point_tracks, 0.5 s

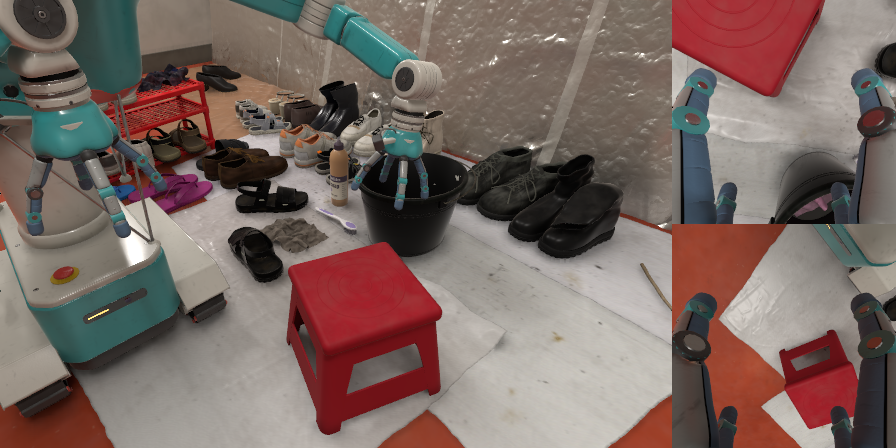R -290 -26 516, 2 82 57, 75 -39 54, 126, tips 0 -73 123, 72 0 123, 0 72 123, -72 0 123. L 110 -69 843, -17 89 42, -98 -11 -16, 126, tips 0 73 123, 73 0 123, 0 -73 123, -73 0 123. Camera 740, -2 -83 -56
0: (63.3, 107.2, 0.447)
1: (34.0, 225.3, 0.476)
2: (158.7, 182.4, 0.555)
3: (0.000, -0.073, 0.123)
4: (0.072, 0.000, 0.123)
5: (0.000, 0.072, 0.123)
6: (-0.072, 0.000, 0.123)
10: (403.6, 130.3, 0.793)
11: (354.5, 184.3, 0.832)
12: (423.7, 193.0, 0.855)
13: (0.000, 0.073, 0.123)
14: (0.073, 0.000, 0.123)
15: (0.000, -0.073, 0.123)
16: (-0.073, 0.000, 0.123)

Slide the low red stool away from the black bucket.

0: (63.3, 107.2, 0.447)
1: (33.9, 225.3, 0.476)
2: (158.7, 182.5, 0.555)
10: (411.2, 156.1, 0.749)
11: (355.2, 203.7, 0.806)
12: (428.4, 226.0, 0.796)
